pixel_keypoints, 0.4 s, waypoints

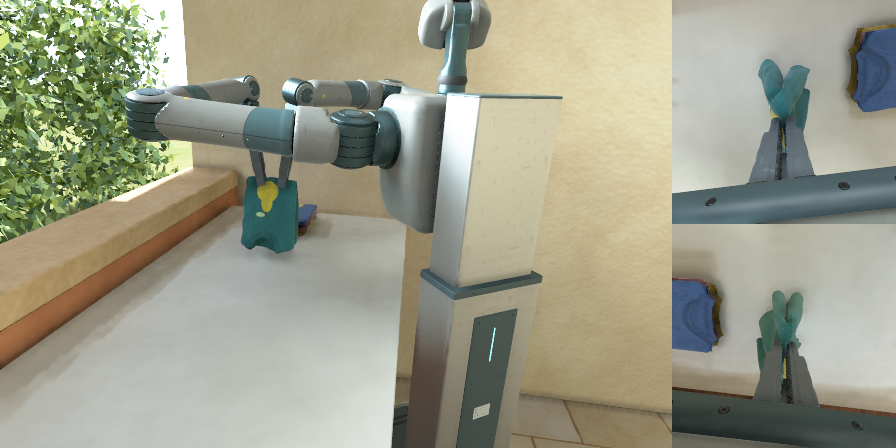R -155 -119 1318, -21 92 34, -18 31 -94, 7. L -217 -126 1325, 14 95 28, 17 -30 94, 7. Base. Camera 1339, 3 -95 -32

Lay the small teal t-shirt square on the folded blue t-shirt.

R453378499446436496445438502 L417373499426433496424436502 B574465499
